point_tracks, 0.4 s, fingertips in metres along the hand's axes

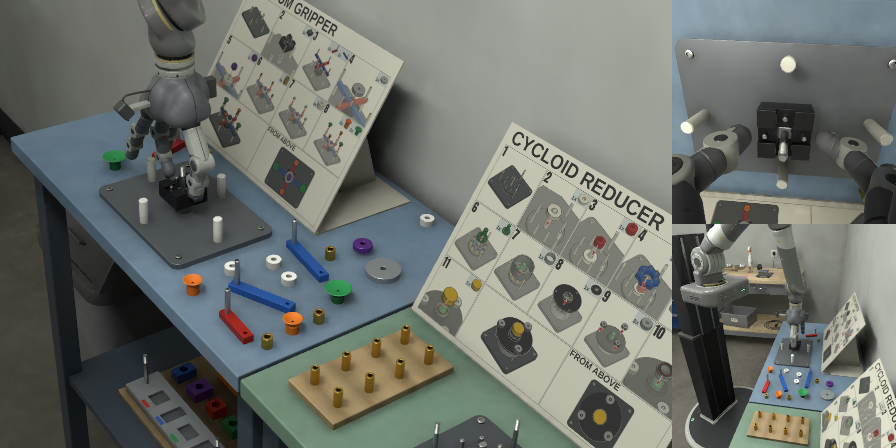R -241 -76 1711, -2 85 52, -59 -43 69, 62, tips 0 -44 176, 30 110 168, 0 42 178, -30 108 169. Camera 962, 5 -83 -55
0: (176.6, 104.3, 1.648)
1: (193.8, 185.0, 1.682)
2: (168.1, 163.9, 1.739)
3 thumb: (0.000, -0.044, 0.176)
4 index: (0.030, 0.110, 0.168)
5 middle: (0.000, 0.042, 0.178)
6 ring: (-0.030, 0.108, 0.169)

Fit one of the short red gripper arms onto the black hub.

0: (176.5, 90.7, 1.636)
1: (193.9, 172.5, 1.669)
2: (167.6, 151.3, 1.726)
3 thumb: (0.000, -0.045, 0.176)
4 index: (0.030, 0.125, 0.158)
6 ring: (-0.030, 0.124, 0.157)
